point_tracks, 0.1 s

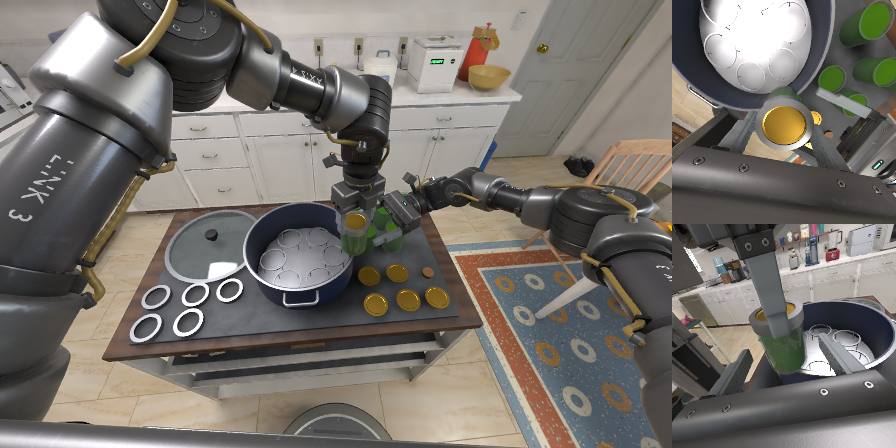R 83 8 630, -90 43 -9, -39 -68 63, 92. L 47 -5 589, 0 68 73, 84 -40 37, 72. Camera 685, 0 -68 -73
0: (407.9, 206.4, 0.641)
1: (378.0, 241.6, 0.595)
2: (357.7, 211.9, 0.665)
10: (358.3, 180.8, 0.501)
11: (369.6, 213.6, 0.606)
12: (338.8, 228.7, 0.572)

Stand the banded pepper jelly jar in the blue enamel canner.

0: (422.0, 207.9, 0.638)
1: (388.9, 242.6, 0.606)
2: (371.6, 212.2, 0.679)
10: (348.0, 176.7, 0.507)
11: (359.1, 210.1, 0.612)
12: (332.0, 224.3, 0.579)
